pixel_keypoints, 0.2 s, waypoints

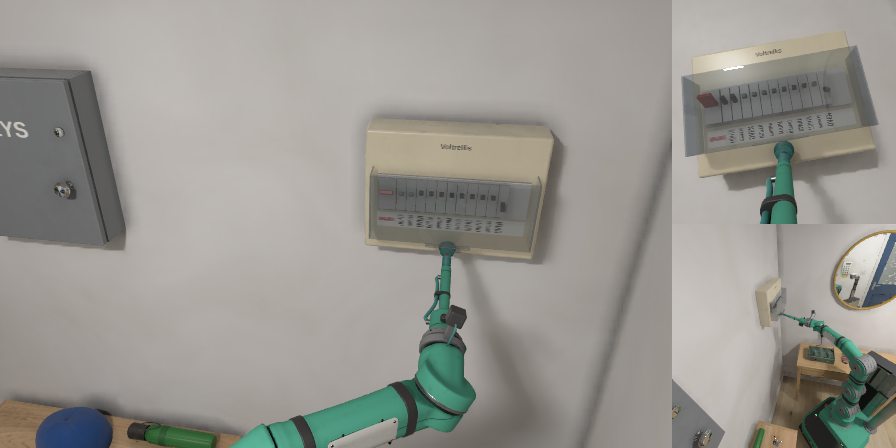R 208 44 1019, 19 -67 71, 98 8 -18, 40. Camera 1850, -1 -88 -47

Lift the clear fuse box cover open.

R607600490593524491626529491
